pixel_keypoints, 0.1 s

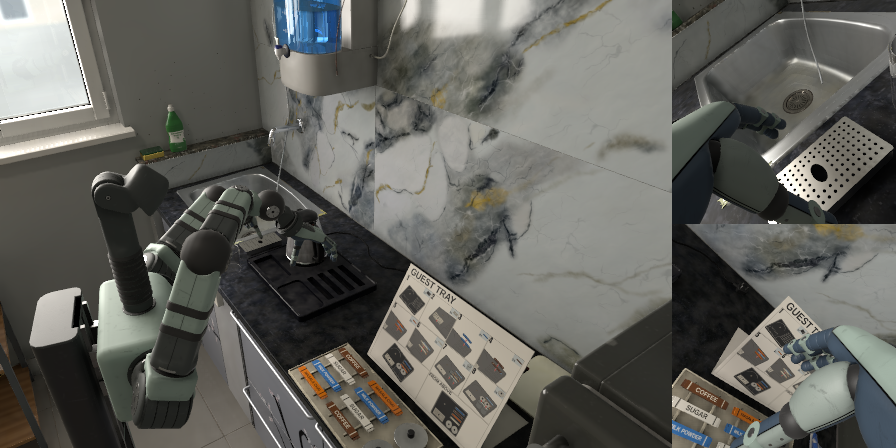R -59 86 1316, 2 86 50, 94 -19 28, 81, tips 13 -10 103, 18 89 104, 3 90 105, -11 90 102. L -301 23 2005, 34 71 62, 41 48 -78, 81, tips 13 10 103, 20 -88 104, 5 -89 105, -9 -34 55. Base. Camera 1928, -3 -86 -50

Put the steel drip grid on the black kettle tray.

R473487500456556500494543500 L405474509425515510415499508t500501500i500500500m500500500r500501500
